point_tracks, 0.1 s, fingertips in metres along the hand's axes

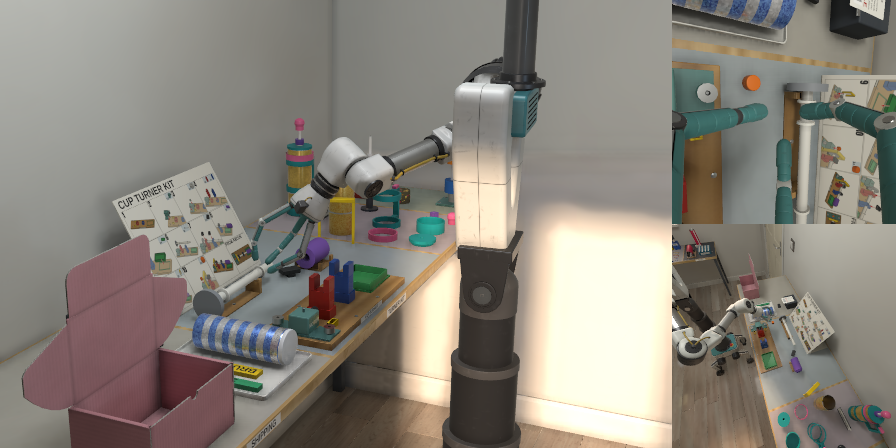R -155 83 2155, -60 76 26, -53 -62 58, 35, tips 0 -24 198, 20 12 198, -20 12 198. Base. Camera 869, 0 -96 -30
0: (296.8, 219.5, 2.124)
1: (270.7, 268.8, 2.139)
2: (258.6, 252.9, 2.171)
3 thumb: (0.000, -0.024, 0.198)
4 index: (0.020, 0.012, 0.198)
5 middle: (-0.020, 0.012, 0.198)
base: (0.000, 0.000, 0.000)

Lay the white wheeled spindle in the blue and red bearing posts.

0: (290.0, 230.2, 2.169)
1: (264.8, 275.5, 2.208)
2: (248.7, 253.8, 2.225)
3 thumb: (0.000, -0.028, 0.199)
4 index: (0.025, 0.014, 0.200)
5 middle: (-0.025, 0.014, 0.200)
